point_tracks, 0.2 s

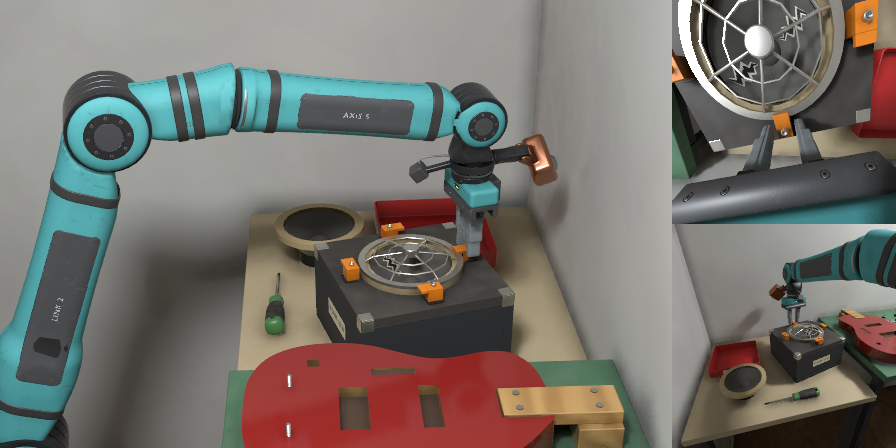R 214 32 1814, 2 88 48, -30 -45 84, 30. Base. Camera 1814, -2 -88 -47
0: (470.3, 176.0, 1.756)
1: (473.5, 249.9, 1.792)
2: (461.2, 235.5, 1.835)
base: (0.000, 0.000, 0.000)

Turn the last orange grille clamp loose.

0: (469.8, 175.6, 1.756)
1: (469.7, 245.3, 1.804)
2: (464.7, 239.6, 1.822)
